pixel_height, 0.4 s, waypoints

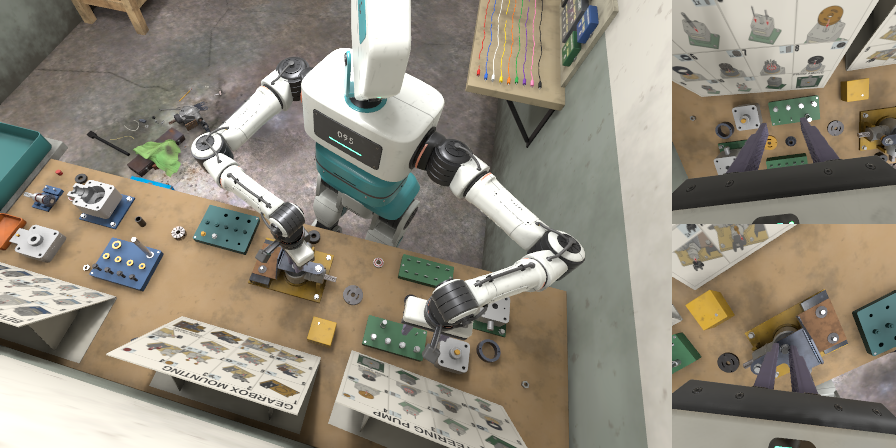R -92 978 393, 0 100 0, -61 0 79, 20. L 215 878 183, 0 100 0, -96 0 27, 60. Base. Camera 1090, 2 88 47, 100 -2 0

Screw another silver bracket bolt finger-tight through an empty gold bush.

R295263112500392500500 L420332213500501500500 B500500500
